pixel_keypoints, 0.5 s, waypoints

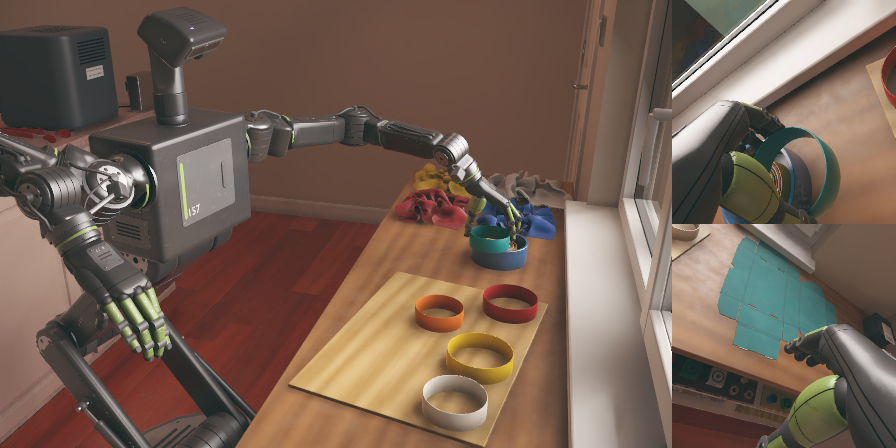R -287 152 925, 1 92 38, 87 19 -46, 96, tips 15 -12 123, 21 106 124, 4 106 125, -13 107 122, -28 104 102. L 366 22 1573, 0 93 38, -98 -6 17, 89, tips 15 4 125, 21 -99 125, 4 -100 125, -12 -96 121, -28 -95 107. Base. Camera 728, -1 -92 -38

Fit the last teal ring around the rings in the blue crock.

R284545500 L667432547644500541682501551t500491501i499507501m500503500r500500500l501500500 B500500500
